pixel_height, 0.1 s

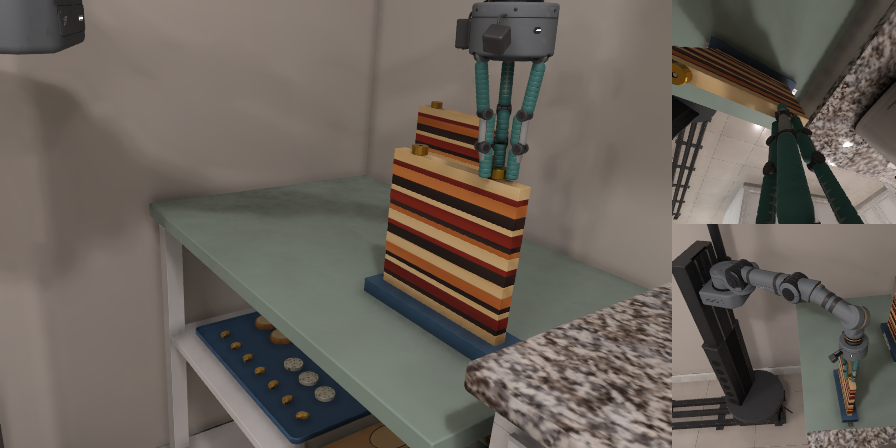R 221 179 752, 4 100 -2, 96 -3 28, 23. Base. Camera 442, 2 34 94, 100 -5 0

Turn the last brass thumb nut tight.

R498165263502554499498 B500500500
